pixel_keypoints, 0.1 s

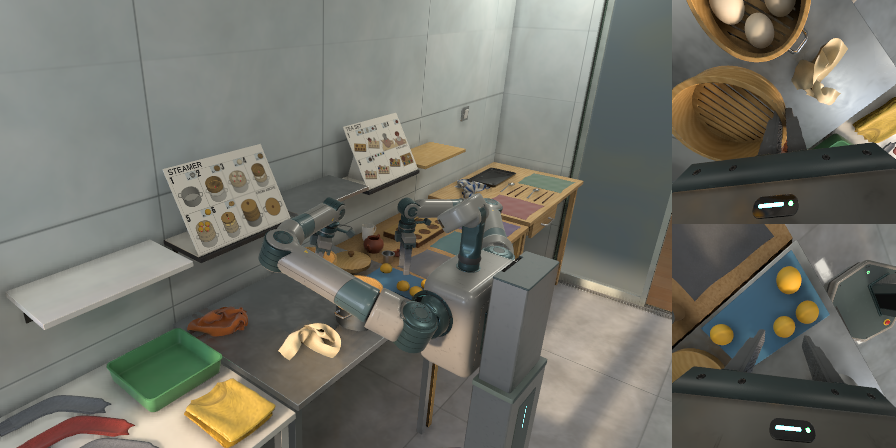R 279 176 2137, -1 92 40, 9 40 -91, 70. L -82 182 1863, -27 89 37, 9 40 -91, 9. Base. Camera 1126, 1 -92 -40

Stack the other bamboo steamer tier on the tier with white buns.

R569523500565555500569571500 L498533494489580497489576492 B500500500
